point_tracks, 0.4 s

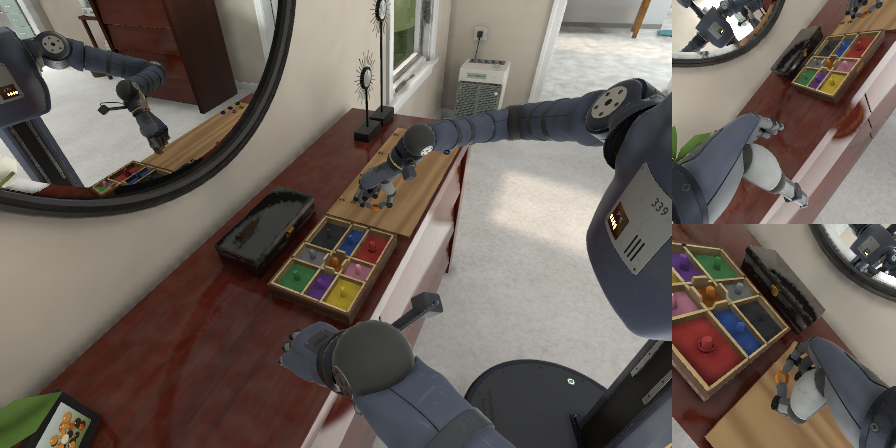R 103 -42 995, 9 76 65, -98 -5 19, 9, tips 18 30 107, 18 63 108, 6 45 65, -10 42 57, -22 41 52. L -6 216 533, 8 76 65, 64 46 -62, 96, tips 15 12 123, 21 -106 124, 4 -106 125, -13 -107 122, -28 -104 102. Base. Camera 1461, -9 -75 -65
0: (372.8, 168.9, 0.917)
1: (379.2, 207.4, 0.992)
2: (368.2, 207.0, 0.998)
3: (0.018, 0.030, 0.107)
4: (0.018, 0.063, 0.108)
5: (0.006, 0.045, 0.065)
6: (-0.010, 0.042, 0.057)
7: (-0.022, 0.041, 0.052)
10: (322.1, 326.1, 0.455)
11: (358.6, 405.5, 0.497)
12: (306.9, 347.7, 0.569)
13: (0.015, 0.012, 0.123)
14: (0.021, -0.106, 0.124)
15: (0.004, -0.106, 0.125)
16: (-0.013, -0.107, 0.122)
17: (-0.028, -0.104, 0.102)
base: (0.000, 0.000, 0.000)

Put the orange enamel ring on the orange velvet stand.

0: (353.4, 188.9, 0.862)
1: (359.8, 227.3, 0.940)
2: (352.0, 228.4, 0.939)
3: (0.018, 0.033, 0.105)
4: (0.019, 0.058, 0.106)
6: (-0.010, 0.043, 0.057)
10: (322.1, 326.2, 0.455)
11: (358.7, 405.6, 0.497)
12: (307.0, 347.7, 0.569)
